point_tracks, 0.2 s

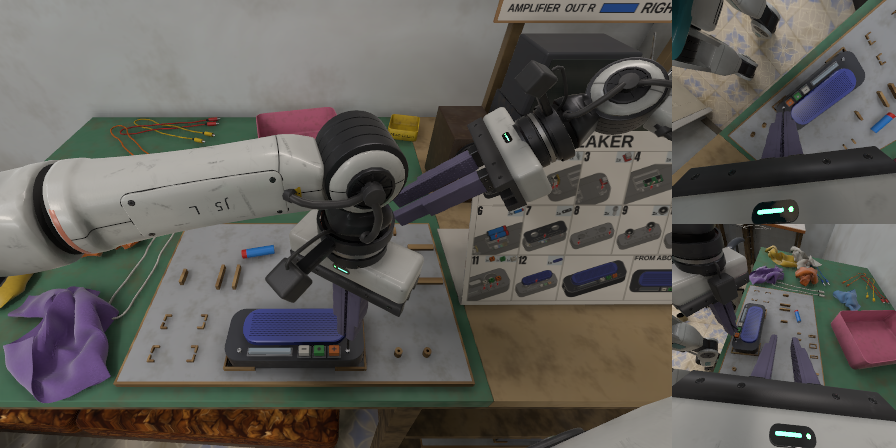R 96 -25 463, -77 41 49, 4 -73 68, 26. L 18 135 432, 0 71 71, -85 -37 37, 2. Base. Head -19 45. Camera 523, 0 -71 -71
0: (486.7, 163.6, 0.404)
1: (404.0, 217.1, 0.447)
2: (400.7, 194.6, 0.478)
10: (351.6, 270.4, 0.347)
11: (341.4, 320.8, 0.436)
12: (355.8, 329.0, 0.428)
base: (0.000, 0.000, 0.000)
head: (-0.339, 0.787)

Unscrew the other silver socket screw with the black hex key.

10: (351.9, 271.6, 0.348)
11: (344.4, 320.1, 0.439)
12: (353.4, 331.5, 0.427)
